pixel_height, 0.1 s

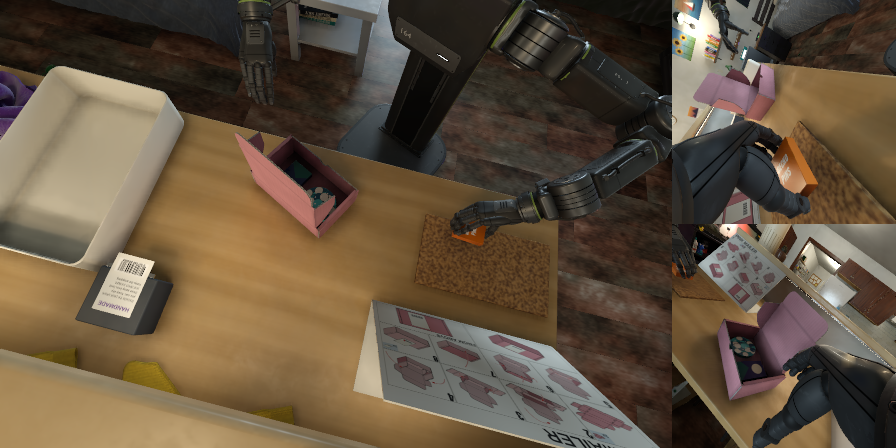R -105 541 488, 8 98 -18, -3 -18 -98, 77, tips 13 -6 105, 17 84 106, 3 85 106, -11 85 102, -23 84 88. L 359 654 204, -15 93 -34, 95 4 -31, 65, tips 13 -3 105, 18 -80 106, 3 -81 105, -11 -76 102, -23 -76 91. Base. Camera 711, 6 95 31, 100 -6 0

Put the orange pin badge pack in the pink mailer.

R270084169500500500499t500501500i500500500m500500500r500500500l500500500 L444220068500511500486t500486500i500509501m500504500r500500500l500500499 B500500500
